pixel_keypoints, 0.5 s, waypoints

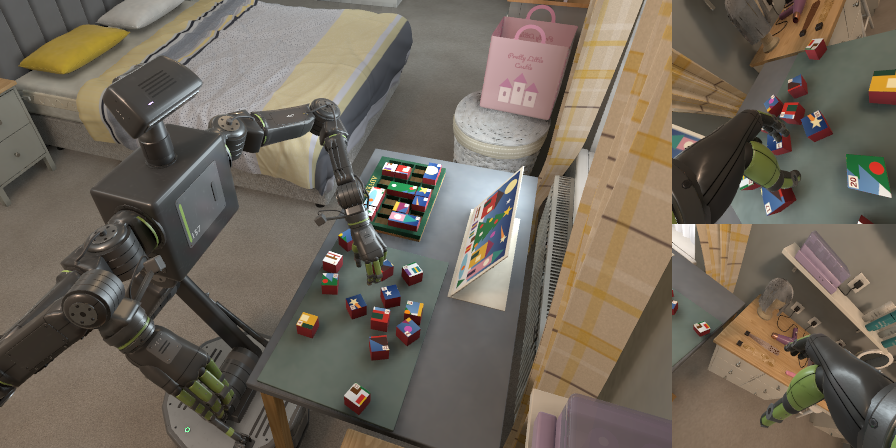R -225 261 810, 4 74 67, 93 22 -29, 96, tips 15 -12 123, 21 106 124, 4 106 125, -13 107 122, -28 104 102. L 82 132 1399, 4 73 68, -48 -59 65, 55, tips 15 -12 125, 24 -82 126, 6 -82 126, -10 -40 66, -21 -39 60. Base. Camera 1909, -4 -73 -68

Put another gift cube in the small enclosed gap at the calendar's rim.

R342676499331724500391758500t500500500 L519558470513587475525620467t500500500i500500500m500500500r500500500l500500500 B500500500
